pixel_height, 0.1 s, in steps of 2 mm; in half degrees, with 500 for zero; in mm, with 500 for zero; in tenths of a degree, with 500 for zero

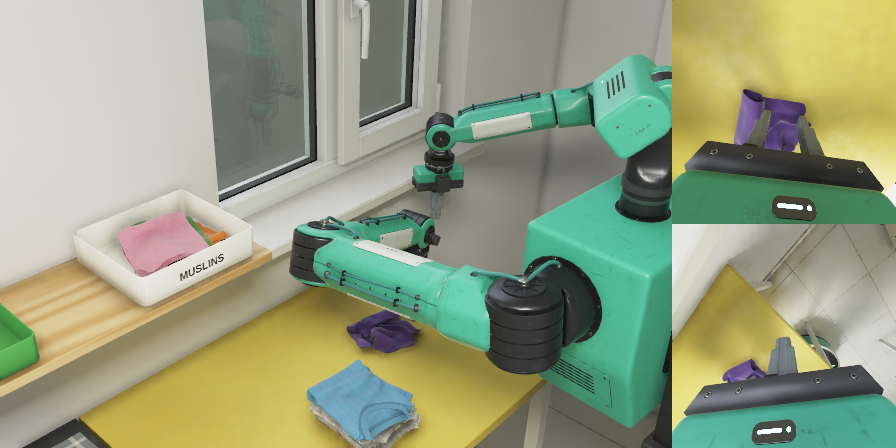R 235 951 1739, -1 100 0, 98 1 21, 0. L 157 1076 1517, -1 100 -1, 67 0 -74, 40. Base. Camera 1907, 0 49 87, 100 0 0

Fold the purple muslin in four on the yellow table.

R434212478500500500501 L407314410500500500500 B500500500
